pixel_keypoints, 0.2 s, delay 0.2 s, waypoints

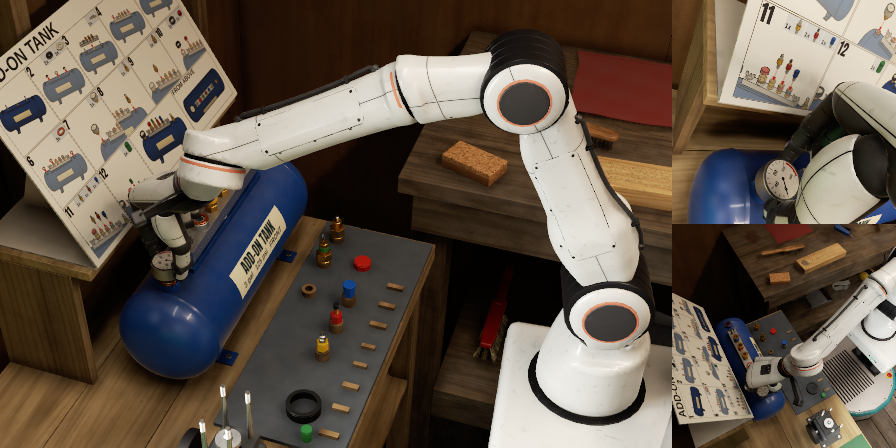R -262 57 1568, -1 78 63, -62 -50 61, 24, tips 16 35 176, 21 97 177, 9 64 90, -14 60 80, -31 59 72. Base. Camera 1263, 1 -78 -63

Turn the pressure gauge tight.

R323461500335561503326546498t510534490i505468490m500500499r500501499l501500500 B500500500
